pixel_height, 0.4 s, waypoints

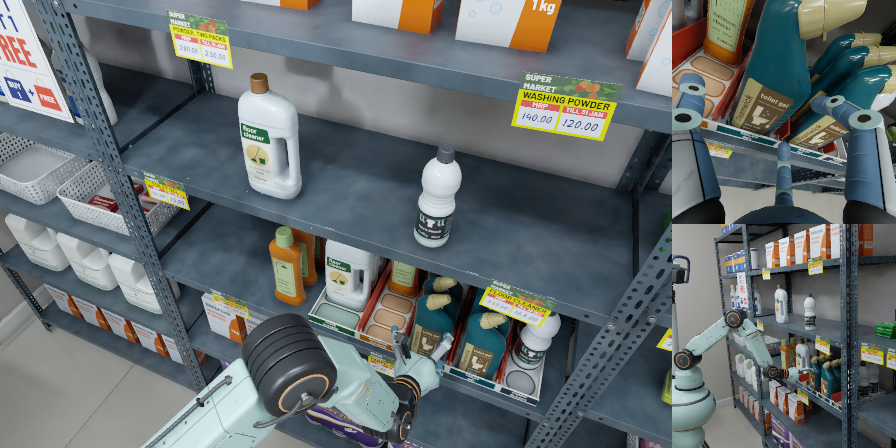R 218 955 601, 50 31 81, 86 -3 -52, 106, tips 0 -95 140, 37 22 147, -39 23 147. Base. Camera 1071, 0 69 72, 100 0 0

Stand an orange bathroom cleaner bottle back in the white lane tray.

R371332122512494496501t500499500i500500500m500500500
